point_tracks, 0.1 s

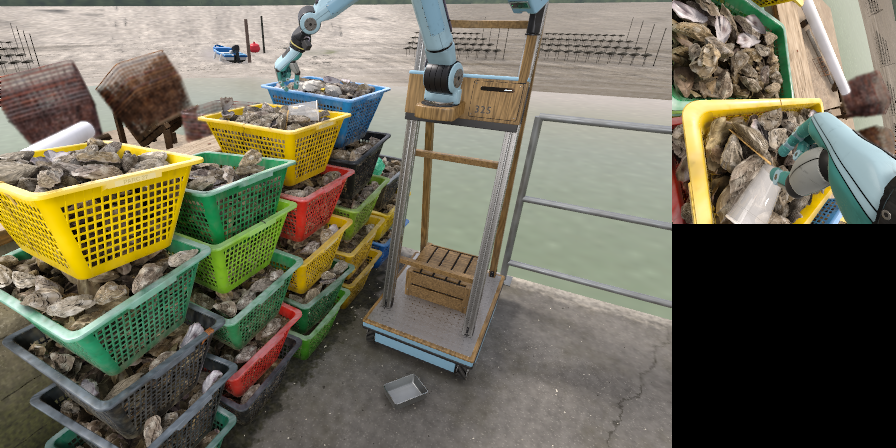R -166 -504 1491, 15 68 72, -98 22 -1, 9, tips 14 30 124, 15 63 125, 6 44 75, -10 40 66, -22 39 59. Camera 1556, -1 -88 -47
0: (281.8, 53.9, 1.405)
1: (293.6, 84.9, 1.491)
2: (285.9, 86.6, 1.491)
3: (0.014, 0.030, 0.124)
4: (0.015, 0.063, 0.125)
5: (0.006, 0.044, 0.075)
6: (-0.010, 0.040, 0.066)
7: (-0.022, 0.039, 0.059)

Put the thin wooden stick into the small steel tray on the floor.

0: (273.9, 61.3, 1.459)
1: (286.7, 90.2, 1.547)
2: (279.5, 91.7, 1.549)
3: (0.015, 0.030, 0.125)
4: (0.015, 0.064, 0.125)
5: (0.006, 0.044, 0.074)
6: (-0.010, 0.041, 0.066)
